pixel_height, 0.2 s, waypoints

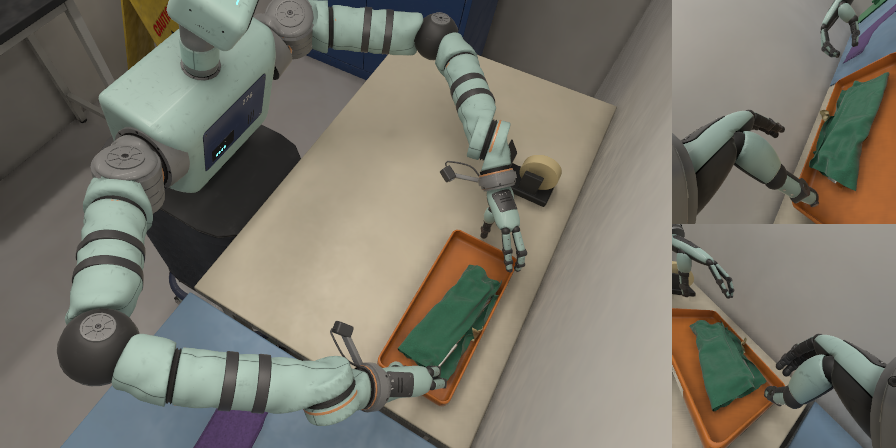R 124 783 204, 26 90 35, 96 -21 -17, 26, tips 13 20 104, 18 58 105, 3 59 105. L 293 785 427, 7 93 -36, -27 36 89, 81, tips 13 10 103, 18 -87 105, 3 -90 105. Base. Camera 883, -1 85 52, 100 1 0

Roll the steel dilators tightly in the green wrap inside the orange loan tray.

R416371100500500500501t500500500i500500500m500500500 L496250097495509497500t500500501i501498500m500500500 B500500500
